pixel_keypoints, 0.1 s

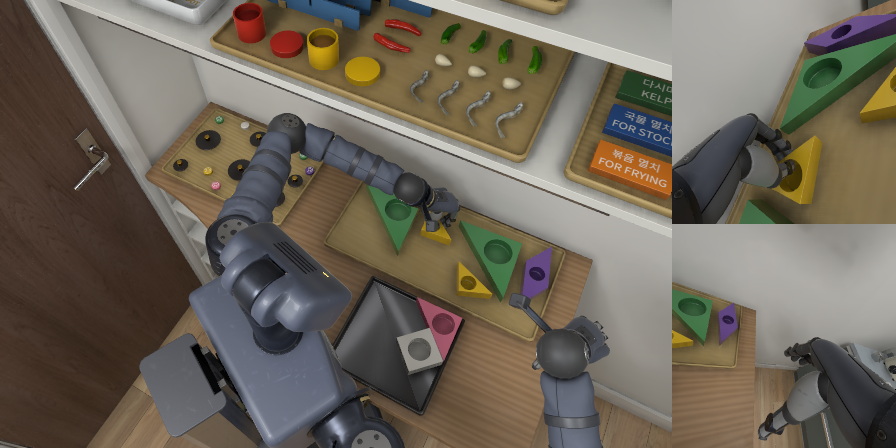R 425 233 970, 3 51 86, 84 -48 26, 96, tips 15 -12 123, 21 106 124, 4 106 125, -13 107 122, -28 104 102. L 281 -1 1375, 3 52 86, -95 28 -13, 0, tips 15 -38 124, 23 -53 125, 7 -52 125, -10 -40 59, -21 -39 54. Base. Camera 2043, -3 -51 -86

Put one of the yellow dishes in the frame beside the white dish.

R746649500t500500500 L611454487600495488609490488t501486495i498508497m499506497r500499499l500500499 B500500500
